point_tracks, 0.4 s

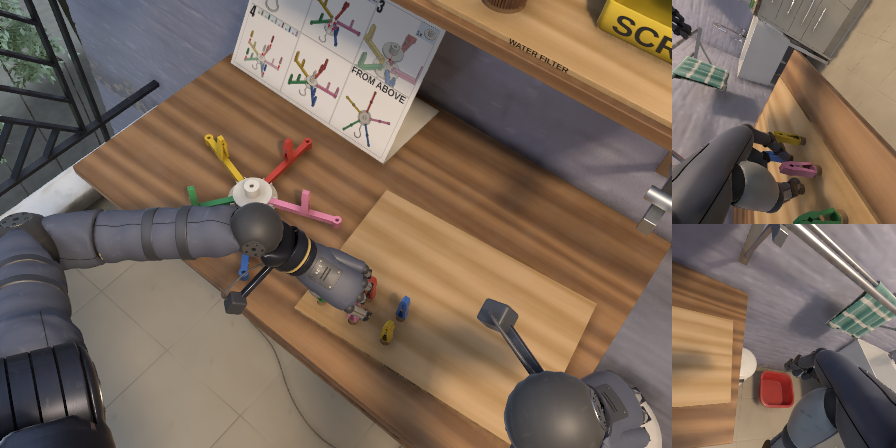R 249 215 682, -4 56 83, 91 -31 26, 96, tips 15 -12 123, 21 106 124, 4 106 125, -13 107 122, -28 104 102. L 21 117 991, 27 25 93, -81 -47 36, 6, tips 21 -38 124, 21 -79 126, 6 -38 69, -10 -40 66, -21 -39 60. Camera 957, 4 -56 -83
0: (610.3, 383.1, 0.582)
1: (520.3, 442.8, 0.667)
2: (608.4, 400.6, 0.697)
3: (0.015, -0.012, 0.123)
4: (0.021, 0.106, 0.124)
5: (0.004, 0.106, 0.125)
6: (-0.013, 0.107, 0.122)
7: (-0.028, 0.104, 0.102)
10: (327.3, 285.7, 0.879)
11: (341.9, 293.3, 0.996)
12: (355.2, 301.5, 0.986)
13: (0.021, -0.038, 0.124)
14: (0.021, -0.079, 0.126)
15: (0.006, -0.038, 0.069)
16: (-0.010, -0.040, 0.066)
17: (-0.021, -0.039, 0.060)

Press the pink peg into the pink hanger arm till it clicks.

10: (326.7, 291.4, 0.893)
11: (341.2, 298.1, 1.009)
12: (354.3, 306.4, 1.000)
15: (0.006, -0.037, 0.070)
16: (-0.010, -0.039, 0.066)
